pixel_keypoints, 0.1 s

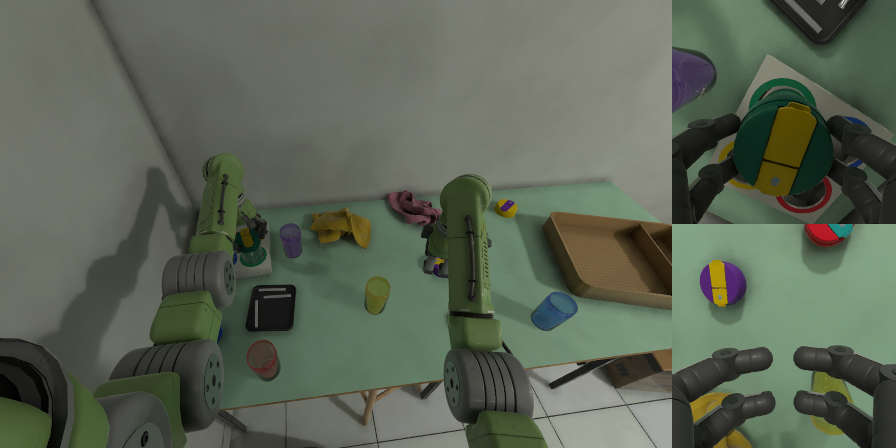R 250 95 737, 4 57 82, -27 79 -54, 13, tips 18 -15 131, 18 15 130, -18 14 131, -18 -15 131. L -272 46 878, 0 69 73, -76 47 -45, 65, tips 19 40 146, 18 -41 146, -18 -40 146, -18 39 146. Base. Camera 800, 0 -68 -73

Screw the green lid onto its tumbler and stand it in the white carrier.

R577509543570542533568553539t500501499i500500500m500500500r500500500 L399466468394522468423500475t499507500i500493500m500493500r500508500 B500500500
